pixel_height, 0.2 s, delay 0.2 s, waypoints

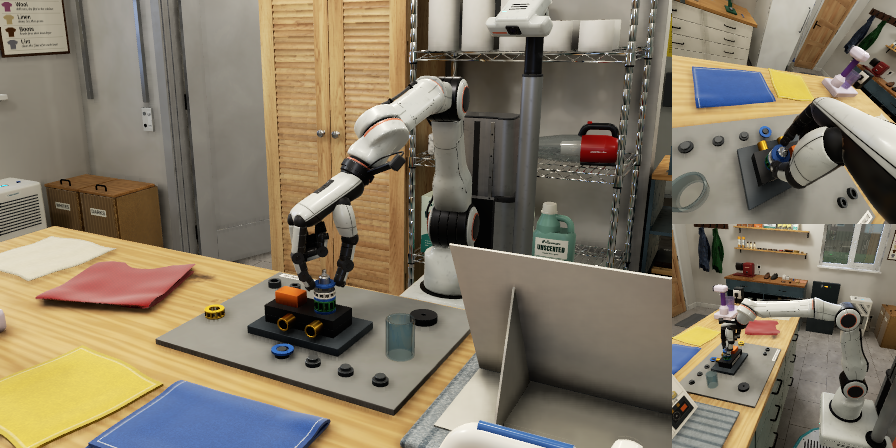R -30 450 1160, 5 98 -17, -96 0 -28, 18, tips 21 40 177, 22 95 178, 9 63 96, -14 59 85, -30 57 78. Base. Camera 578, -1 29 96, 100 2 0

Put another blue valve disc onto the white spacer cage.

R324281120500500499502t500499500i500501500m500500500r500500500l500500500 B500499500
